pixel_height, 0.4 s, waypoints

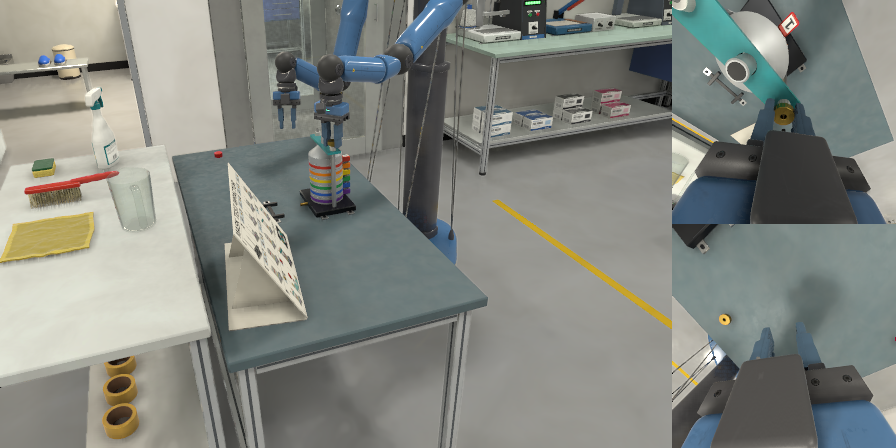R -194 653 1954, -1 97 -24, -100 0 5, 34. L -24 585 1579, 0 100 0, 87 0 -49, 28. Base. Camera 822, -1 48 88, 100 2 0

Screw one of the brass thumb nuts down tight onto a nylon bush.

R287124169 L332142237500500500515 B500500500
